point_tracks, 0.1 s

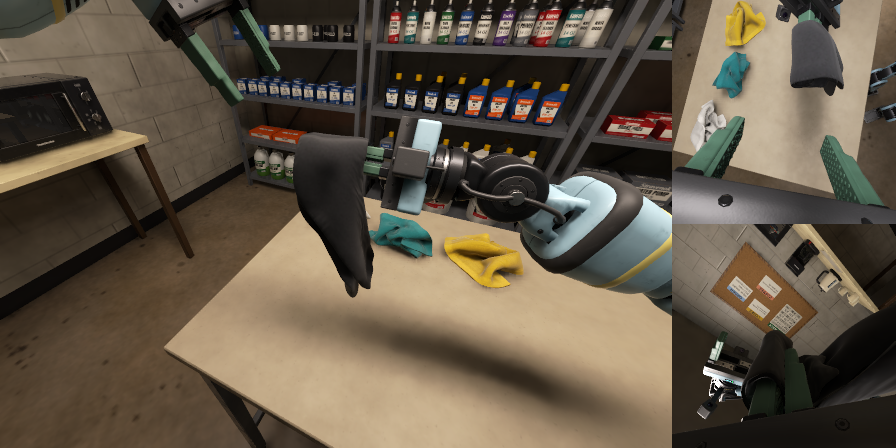R 0 -92 349, -96 -23 18, -21 97 10, 4. L -109 -188 337, 49 67 55, -41 74 -54, 75. Base. Head -6 37. Camera 1352, 0 -80 -61
0: (427.0, 171.3, 0.327)
1: (337.1, 145.0, 0.348)
2: (333.2, 163.2, 0.350)
10: (173.3, -36.5, 0.271)
11: (227.5, 95.0, 0.312)
12: (270.6, 62.5, 0.363)
base: (0.000, 0.000, 0.000)
head: (-0.098, 0.651)

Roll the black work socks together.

0: (422.5, 174.1, 0.325)
1: (330.6, 152.2, 0.344)
2: (327.8, 167.3, 0.344)
10: (173.3, -36.2, 0.271)
11: (227.5, 95.1, 0.312)
12: (270.5, 62.6, 0.363)
